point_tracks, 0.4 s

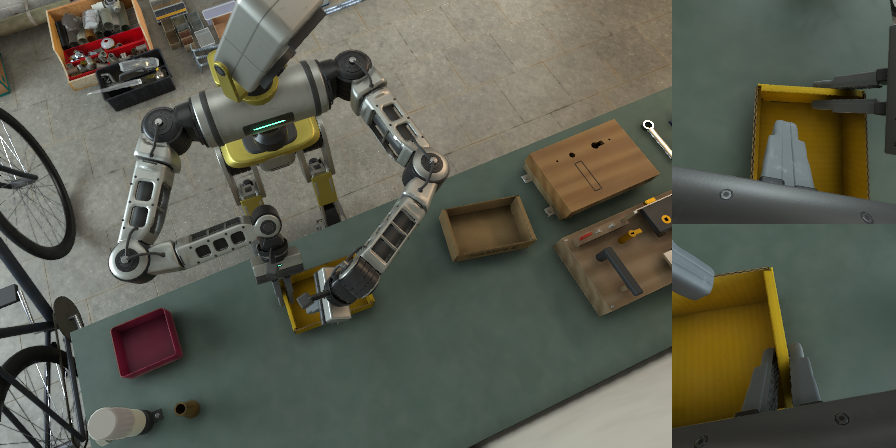R -120 179 1067, 16 88 44, -94 27 -22, 12. L -54 189 1001, -47 42 78, -17 -91 39, 0. Base. Camera 1081, -4 -39 -92
0: (274.0, 254.8, 1.014)
1: (291.2, 295.5, 1.070)
2: (278.3, 299.7, 1.063)
10: (336.2, 291.1, 0.908)
11: (310.5, 302.9, 1.005)
12: (311.8, 311.7, 0.997)
base: (0.000, 0.000, 0.000)

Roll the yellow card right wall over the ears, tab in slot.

0: (274.3, 255.5, 1.015)
1: (290.2, 296.3, 1.071)
2: (278.8, 299.9, 1.065)
10: (319.1, 305.0, 0.921)
11: (293.5, 313.7, 1.018)
12: (294.0, 322.5, 1.010)
